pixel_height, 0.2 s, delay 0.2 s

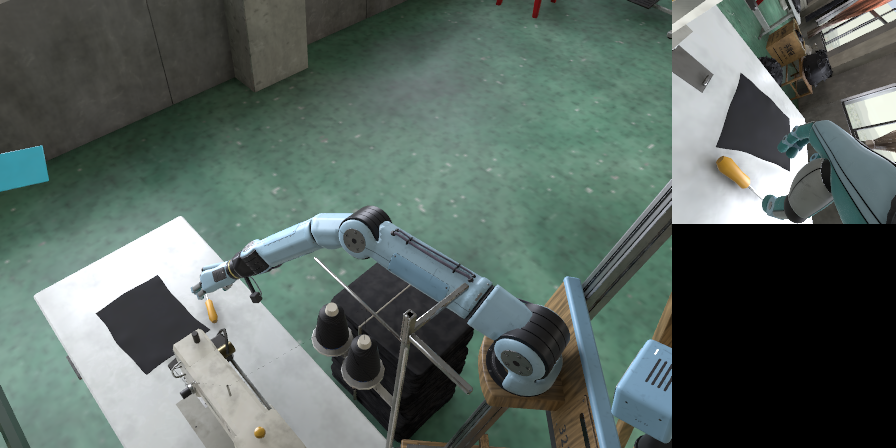R -372 1419 1015, -26 90 35, -92 -12 -38, 57, tips 15 11 124, 24 83 125, 6 83 125, -10 40 66, -21 39 59. Camera 1556, 0 74 67, 100 0 0

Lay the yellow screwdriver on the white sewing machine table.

done
